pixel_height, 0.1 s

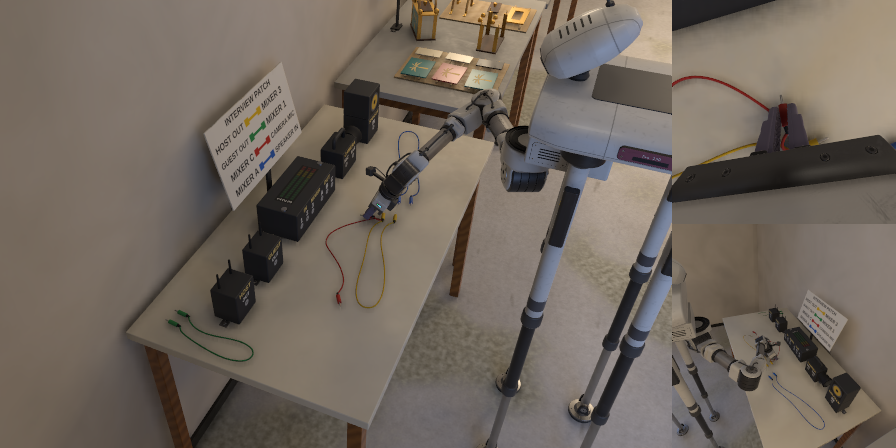R 104 1340 1608, -46 87 20, 39 -1 92, 11. Base. Camera 1361, 0 65 76, 100 0 0

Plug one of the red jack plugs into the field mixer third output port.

R367213017500500500489
